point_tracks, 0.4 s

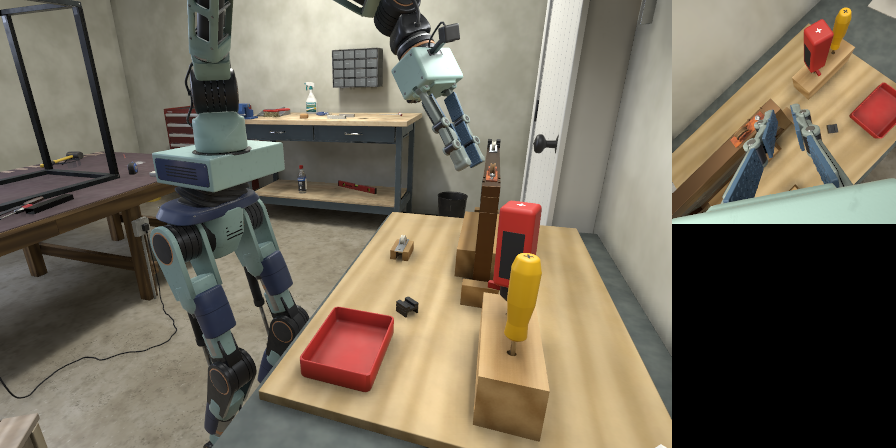R 210 -112 648, 38 91 -14, -79 24 -57, 24. Camera 398, -3 -94 -35
0: (434.2, 89.4, 0.664)
1: (472.9, 151.8, 0.660)
2: (456.6, 155.7, 0.635)

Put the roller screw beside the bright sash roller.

0: (468.5, 85.0, 0.668)
1: (500.3, 150.8, 0.670)
2: (483.9, 154.0, 0.646)
